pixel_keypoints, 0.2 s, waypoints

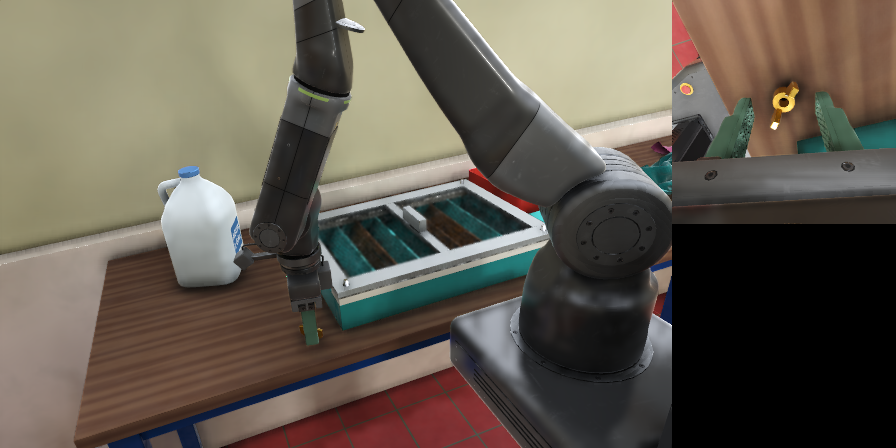R -44 172 788, 9 89 45, -14 -44 89, 52. Base. Camera 533, -9 -89 -45

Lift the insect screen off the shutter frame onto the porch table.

R460517469469632469471593472 B500500500
